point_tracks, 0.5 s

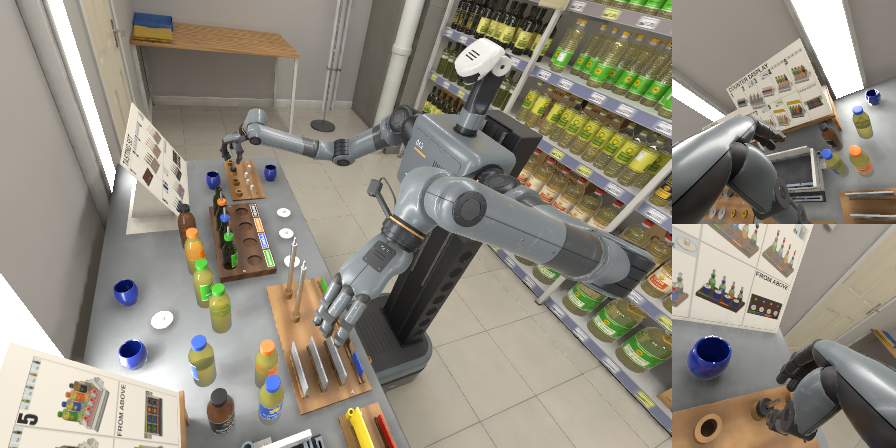R -428 -271 1342, -17 74 65, -90 -38 20, 35, tips 17 21 124, 26 72 125, 6 73 125, -13 40 67. L 21 131 534, -17 75 64, 67 -39 63, 96, tips 17 13 122, 29 -106 123, 6 -107 125, -18 -107 121. Base. Camera 815, 17 -75 -64
0: (230.6, 130.8, 1.264)
1: (237.3, 159.9, 1.336)
2: (226.1, 155.4, 1.347)
3: (0.017, 0.021, 0.124)
4: (0.026, 0.072, 0.125)
5: (0.006, 0.073, 0.125)
6: (-0.013, 0.040, 0.067)
10: (364.3, 252.5, 0.457)
11: (368.9, 285.0, 0.570)
12: (323.0, 323.2, 0.497)
13: (0.017, 0.013, 0.122)
14: (0.029, -0.106, 0.123)
15: (0.006, -0.107, 0.125)
16: (-0.018, -0.107, 0.121)
base: (0.000, 0.000, 0.000)

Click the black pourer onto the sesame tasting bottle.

0: (231.5, 137.7, 1.284)
1: (237.9, 166.2, 1.355)
2: (226.9, 161.6, 1.366)
10: (364.3, 252.6, 0.457)
11: (368.9, 285.0, 0.570)
12: (323.0, 323.3, 0.497)
